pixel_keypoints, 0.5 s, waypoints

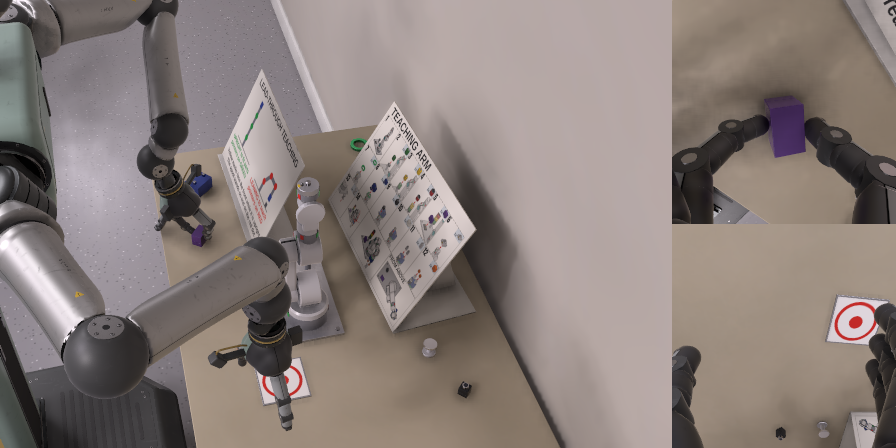R -112 275 1462, -3 70 71, -42 -65 63, 126, tips 0 -74 144, 23 72 147, 0 72 146, -23 72 147. L -311 17 1954, 26 62 74, 85 21 -48, 25, tips 0 24 145, 23 -100 132, 0 -19 146, -23 -100 132. Base. Camera 1432, 3 -71 -71

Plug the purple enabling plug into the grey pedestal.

R430677500449790501418693499t500500501i500500500m500500500r500500500 L342458500366511503359507497t500464481i500510508m500550465r500512508 B500500500
